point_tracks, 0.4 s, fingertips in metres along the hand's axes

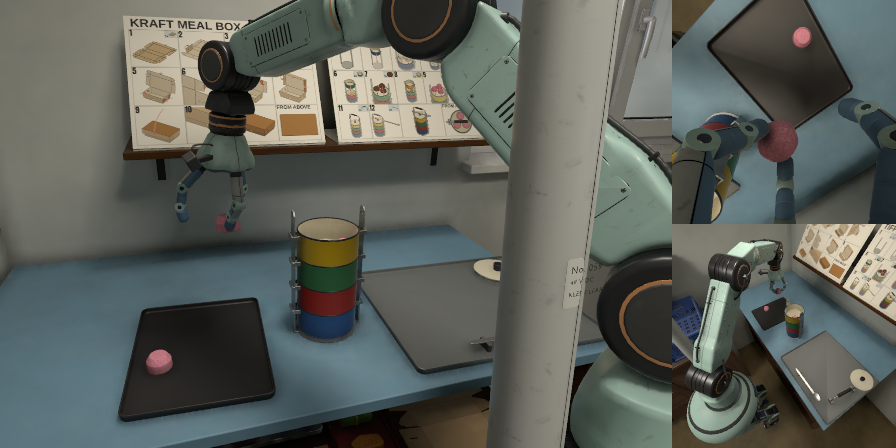R -198 -12 803, -13 93 35, -61 -35 71, 65, tips 0 -25 146, 56 32 146, -26 17 148. Base. Camera 545, 3 -93 -37
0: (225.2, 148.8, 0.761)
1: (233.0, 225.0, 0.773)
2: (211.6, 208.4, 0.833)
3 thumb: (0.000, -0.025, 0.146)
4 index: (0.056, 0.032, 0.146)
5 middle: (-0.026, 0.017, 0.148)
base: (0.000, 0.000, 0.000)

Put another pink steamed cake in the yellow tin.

0: (274.4, 115.1, 0.765)
1: (286.0, 189.4, 0.784)
2: (253.4, 181.6, 0.814)
3 thumb: (0.000, -0.023, 0.146)
5 middle: (-0.023, 0.013, 0.147)
